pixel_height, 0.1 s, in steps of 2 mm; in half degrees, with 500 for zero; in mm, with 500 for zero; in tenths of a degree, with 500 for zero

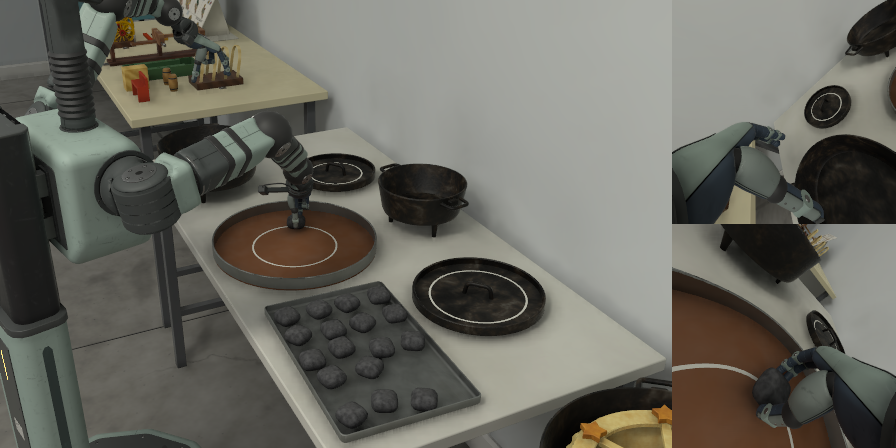R -98 908 1772, 0 100 0, 1 0 100, 42, tips 13 11 105, 20 66 105, 5 66 105, -8 36 46. L -324 607 2001, 1 100 0, -77 1 -64, 81, tips 13 11 103, 20 -89 104, 5 -89 105, -9 -34 56. Base. Camera 1675, 0 46 89, 100 0 0

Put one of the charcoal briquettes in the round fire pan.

R296215387500500500503t500498500i500503500m500503500r500500500 L210074534t500500500i500500500m500500500r500500500 B500500500
